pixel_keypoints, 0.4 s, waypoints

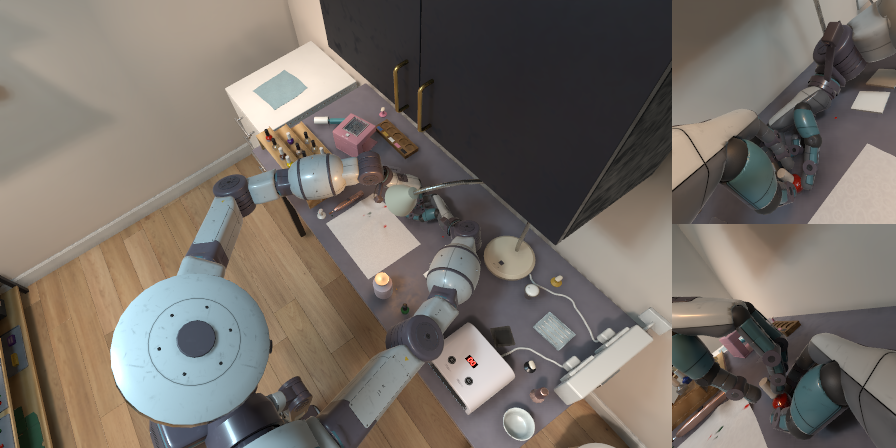R 274 -51 1539, -78 8 62, 29 -84 46, 12, tips 22 36 154, 23 80 155, 9 56 79. L 255 -74 1505, 15 51 84, -97 25 2, 17, tips 22 -39 153, 34 -77 154, 9 -77 154. Base. Camera 1339, -16 -50 -85

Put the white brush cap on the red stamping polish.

R604473500573481502574474499t500507499i501493498m500500500 L571439499566475495575462503t500500500i499499500m500500500 B500500500
